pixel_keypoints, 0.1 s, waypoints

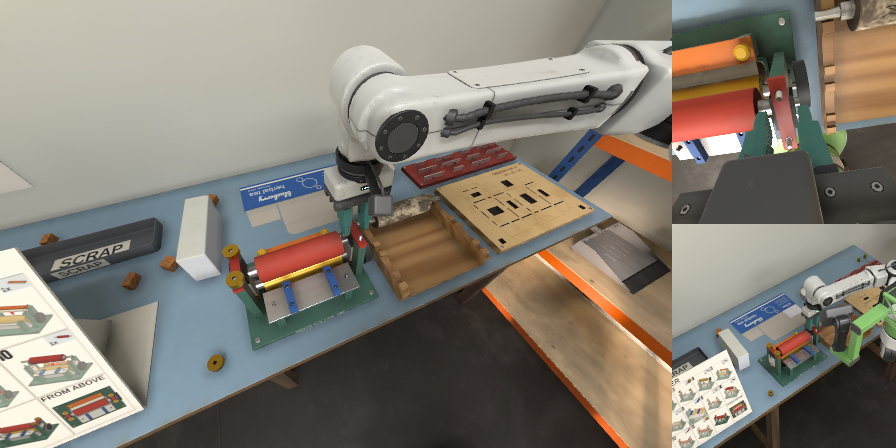R 34 -1 419, 0 65 76, 92 -30 25, 28. Base. Head -25 50. Camera 478, 0 -64 -76

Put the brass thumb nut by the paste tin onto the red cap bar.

R531367472509466476538452483 B500500500 E502500
